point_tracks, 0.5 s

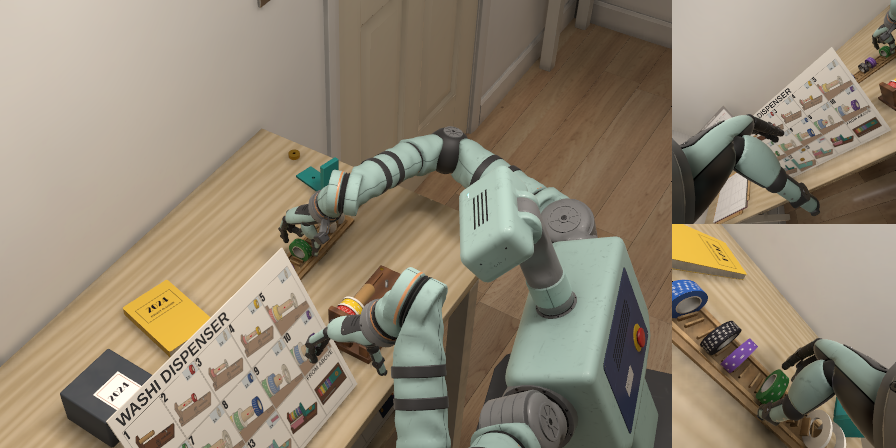R -70 41 2086, 1 71 70, -84 -38 40, 37, tips 12 5 105, 13 73 106, 5 36 62. L 18 197 1538, 2 71 70, 95 22 -24, 81, tips 13 10 103, 18 -89 104, 3 -90 105. Base. Camera 1533, -1 -71 -70
0: (296.7, 198.9, 2.002)
1: (311.3, 249.4, 2.075)
2: (287.3, 238.2, 2.098)
3: (0.012, 0.005, 0.105)
4: (0.013, 0.073, 0.106)
5: (0.005, 0.036, 0.062)
10: (346.9, 305.1, 1.454)
11: (381.1, 368.8, 1.526)
12: (314.7, 351.5, 1.550)
13: (0.013, 0.010, 0.103)
14: (0.018, -0.089, 0.104)
15: (0.003, -0.090, 0.105)
base: (0.000, 0.000, 0.000)

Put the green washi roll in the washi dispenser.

0: (296.9, 203.1, 2.010)
1: (310.3, 252.9, 2.083)
2: (288.3, 242.5, 2.104)
3: (0.012, 0.010, 0.105)
4: (0.013, 0.069, 0.106)
10: (346.8, 305.2, 1.454)
11: (380.9, 368.9, 1.526)
12: (314.6, 351.7, 1.550)
